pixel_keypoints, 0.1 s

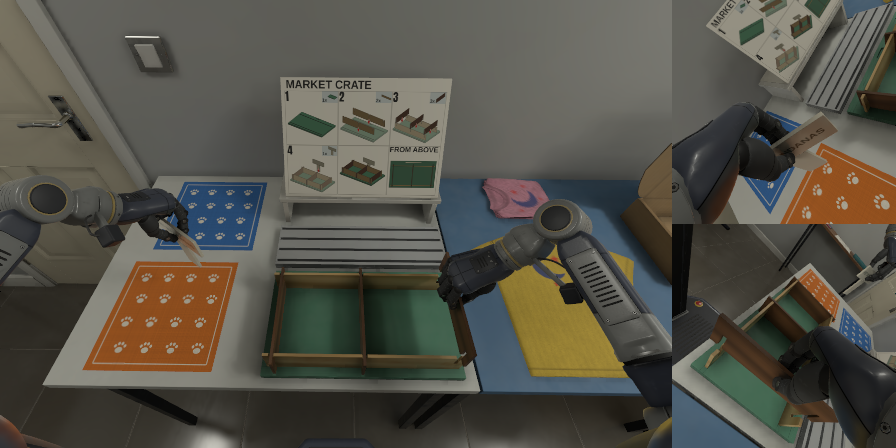R 245 156 640, -4 65 76, -99 10 -13, 2, tips 15 38 124, 21 56 125, 4 54 125, -12 51 122, -28 52 110. L -326 20 649, 5 59 81, -58 68 -46, 1, tips 15 -38 124, 24 -54 126, 6 -55 126, -10 -43 56, -22 -42 51. Base. Head 0 50. Camera 729, 0 -64 -77

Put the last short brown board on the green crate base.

R641566503622613502615614503t500510496i499494498m500499499r500498499 L310456500338517502344510497t502487496i498507497m500506497r500501500l500500500 B500500500
